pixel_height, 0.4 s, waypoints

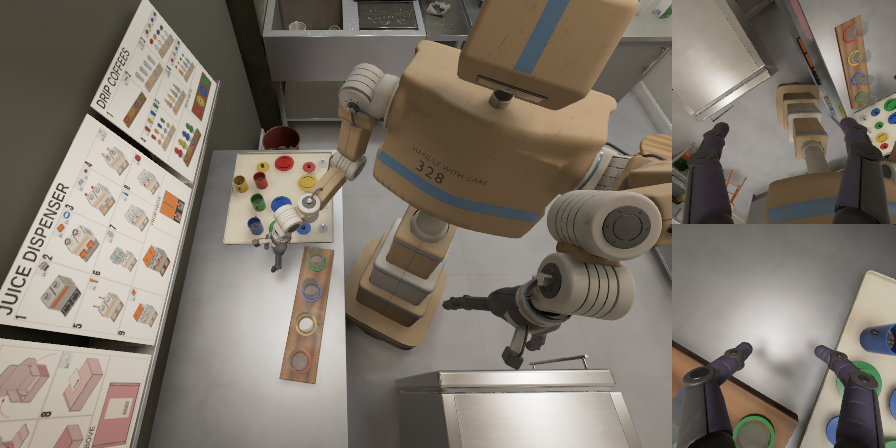R -229 1035 411, -38 91 -15, -36 1 93, 73, tips 0 -45 146, 0 44 147. L 270 576 103, 0 100 0, -88 0 47, 126, tips 0 75 146, 0 -74 147. Base. Camera 1134, 0 89 46, 100 0 0

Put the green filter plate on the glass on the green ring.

R277222061503546483501t500500500i500500500 L489323559500500500500 B500500500
